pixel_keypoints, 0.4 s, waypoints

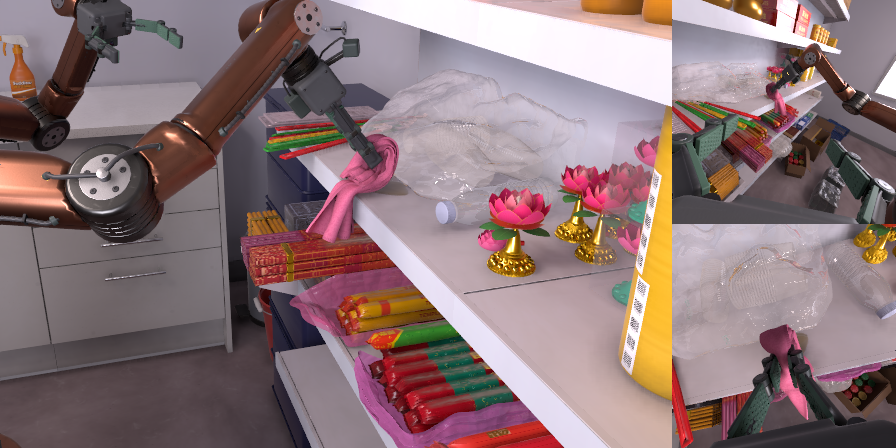R 53 -117 1189, 57 66 49, 32 37 -87, 12. L -362 -339 1390, 73 52 -45, -66 35 -67, 138. Camera 1491, 1 -92 -39

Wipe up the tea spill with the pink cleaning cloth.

R500333511537407509544414512 L279204500280251500347229500
